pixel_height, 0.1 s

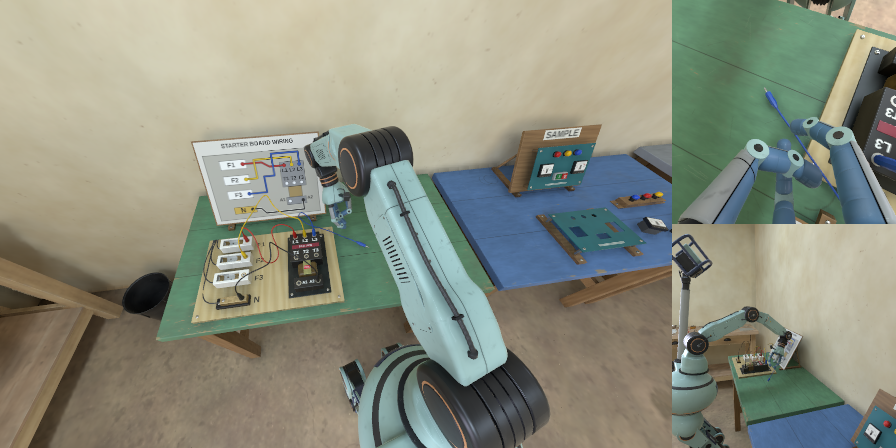R 35 631 479, 35 83 -44, -94 34 -11, 25, tips 0 28 102, 15 8 146, -15 9 146. Base. Head -20 53. Camera 718, 0 80 60, 100 0 0

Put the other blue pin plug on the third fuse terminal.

R346225078506508485500t500500500i500500500m500500500 B500500500
